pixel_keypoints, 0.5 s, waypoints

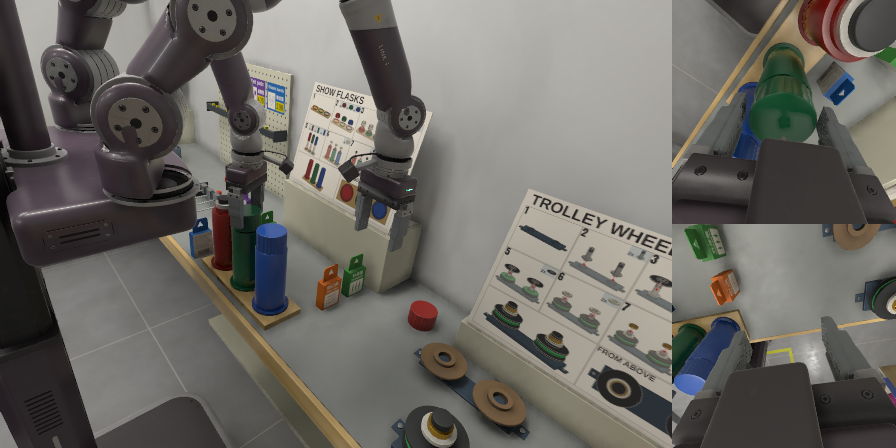R 79 18 696, -11 88 46, 65 41 -64, 78. L -205 -22 849, -11 88 46, 31 -41 86, 79. Base. Camera 598, 10 -88 -46

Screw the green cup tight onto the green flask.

R552423500 L410413501425484470396489534 B500500500
